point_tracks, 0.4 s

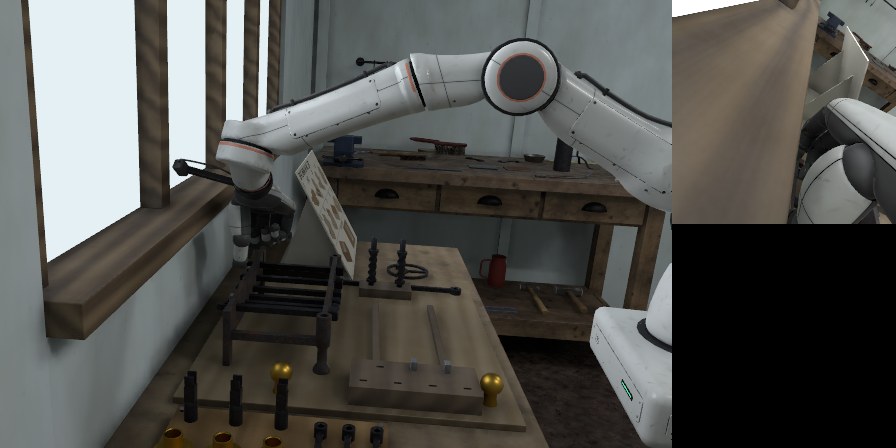R -171 74 1153, -12 93 34, 14 -32 94, 9, tips 24 45 155, 25 89 157, 9 62 105, -14 57 94, -30 55 85. Base. Camera 481, 5 -97 -26
0: (250.1, 202.2, 1.112)
1: (243.3, 264.4, 1.139)
2: (247.5, 258.6, 1.167)
3: (0.024, 0.045, 0.155)
4: (0.025, 0.089, 0.157)
5: (0.009, 0.062, 0.105)
6: (-0.014, 0.057, 0.094)
7: (-0.030, 0.055, 0.085)
base: (0.000, 0.000, 0.000)

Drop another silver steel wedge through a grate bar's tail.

0: (260.9, 196.7, 1.090)
1: (253.8, 260.2, 1.117)
2: (257.9, 254.4, 1.144)
3: (0.024, 0.045, 0.154)
4: (0.025, 0.088, 0.157)
5: (0.009, 0.061, 0.105)
6: (-0.014, 0.057, 0.093)
